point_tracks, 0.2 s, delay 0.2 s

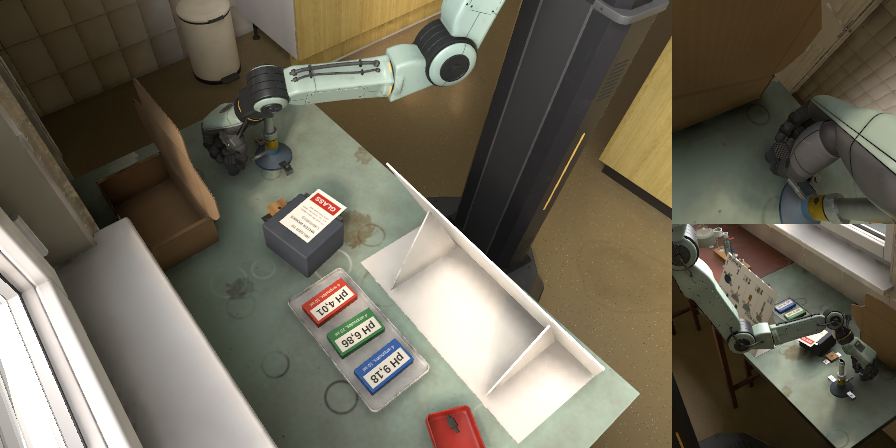R -237 -148 1125, 0 60 80, -84 -43 32, 28, tips 19 31 150, 31 79 150, 8 78 151, -13 48 80. Camera 855, 0 -60 -80
0: (219.5, 116.2, 1.028)
1: (238.0, 161.3, 1.117)
2: (221.4, 153.0, 1.133)
3: (0.019, 0.031, 0.150)
4: (0.031, 0.079, 0.150)
5: (0.008, 0.078, 0.151)
6: (-0.013, 0.048, 0.080)

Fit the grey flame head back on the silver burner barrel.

0: (217.8, 108.9, 1.013)
1: (233.8, 153.7, 1.104)
2: (223.0, 148.4, 1.114)
3: (0.025, 0.073, 0.131)
4: (0.028, 0.059, 0.143)
5: (0.007, 0.058, 0.140)
6: (-0.013, 0.048, 0.075)
